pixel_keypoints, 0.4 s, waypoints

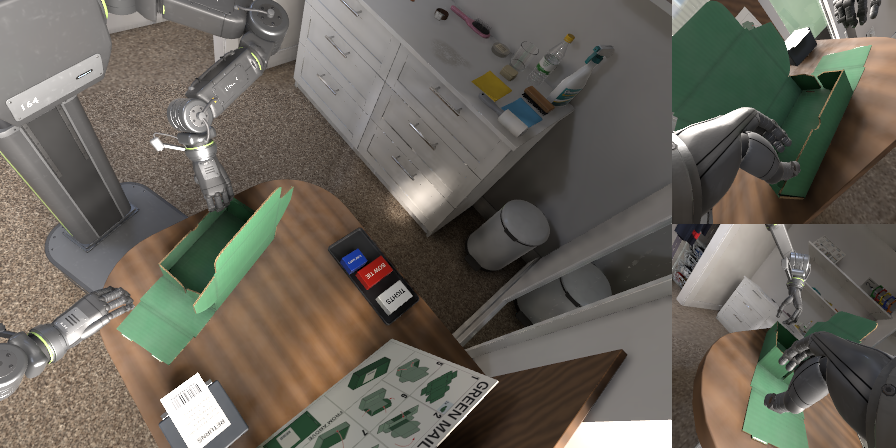R -440 163 736, 5 16 99, 62 -78 10, 42, tips 12 12 104, 18 67 106, 3 67 105, -11 67 102, -23 69 92. L -293 -52 875, -21 49 85, -52 -79 33, 22, tips 13 -22 105, 18 -57 105, 4 -57 105, -10 -57 102, -23 -58 92. Base. Camera 888, 22 -47 -86

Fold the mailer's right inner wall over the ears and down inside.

R228630499265641500284605499t500500500i500500500m500499500r500500500 L363426497364463495372480501t500500500i500500500m500500500l500500500 B500500500
